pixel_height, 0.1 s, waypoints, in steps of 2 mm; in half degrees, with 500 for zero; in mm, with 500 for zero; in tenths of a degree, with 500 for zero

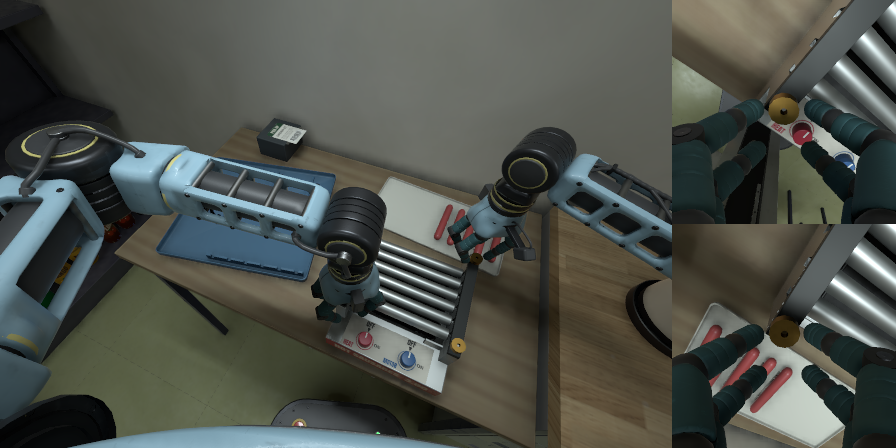R 264 483 292, 0 100 0, -99 0 -13, 28, tips 18 -22 131, 19 22 131, -19 22 131, -19 -22 131. L 18 482 182, 0 100 -1, 97 0 24, 28, tips 19 22 131, 19 -22 131, -19 -22 131, -19 22 131. Base. Camera 1345, 0 81 59, 100 0 0

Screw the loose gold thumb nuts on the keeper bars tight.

R467251431500404500499t500500500i500500500m500500500r500500500 L352297431500404500500t500500500i500498500m500500500r500500500 B500500500
